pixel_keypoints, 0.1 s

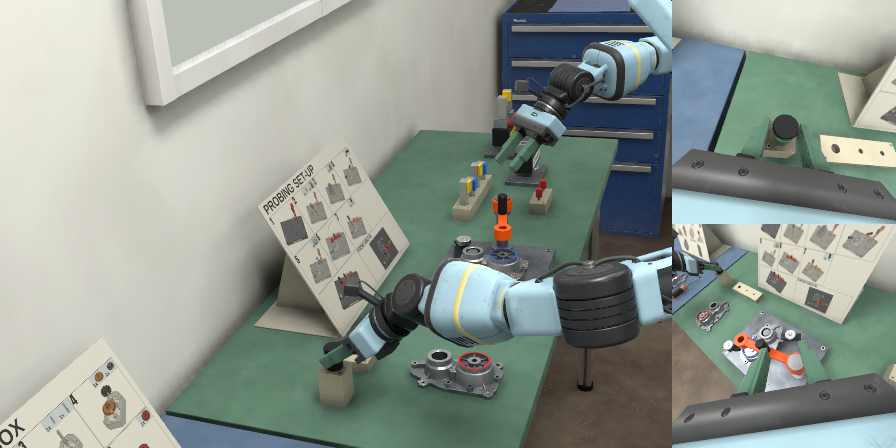R 358 -130 1852, -63 78 1, -41 -35 84, 40. L -2 216 1493, -65 47 60, 45 -40 80, 39. Base. Camera 902, -8 -91 -41

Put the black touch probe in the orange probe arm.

R710337502677408508665395510 L546647500502682495492699505 B500500500
